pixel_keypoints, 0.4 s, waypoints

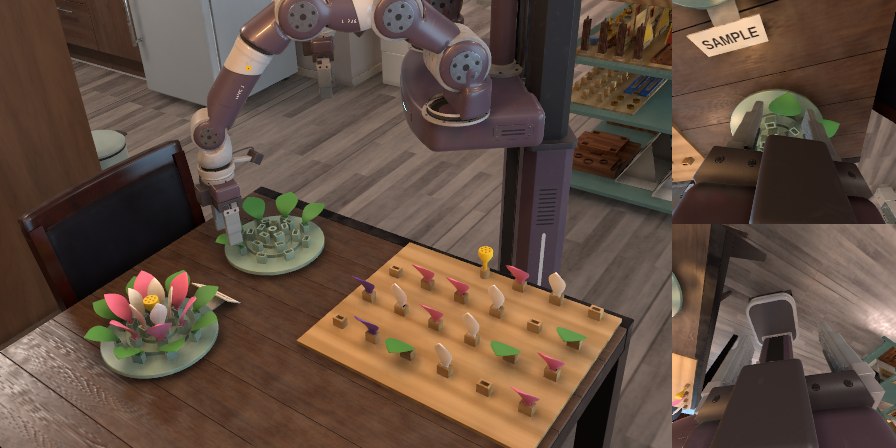R -22 -329 1734, 7 84 54, 1 -54 84, 94. L -215 13 1468, 8 83 54, -48 -45 76, 57. Base. Camera 872, -7 -84 -54

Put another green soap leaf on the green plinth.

R485217500489305500490277500 L402416448402485453422512449 B500500500
